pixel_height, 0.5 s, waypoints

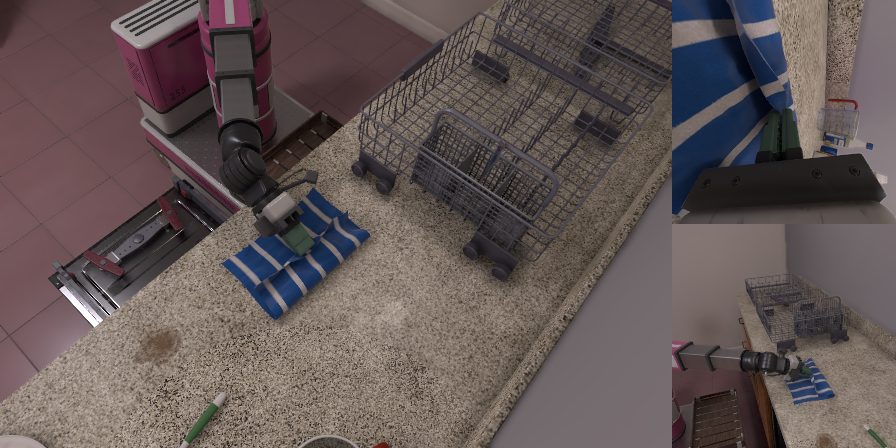R -17 865 493, 65 46 -61, 33 -89 -31, 2. Camera 906, 5 85 53, 100 -5 0

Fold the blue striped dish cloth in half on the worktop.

R276223031513500513502
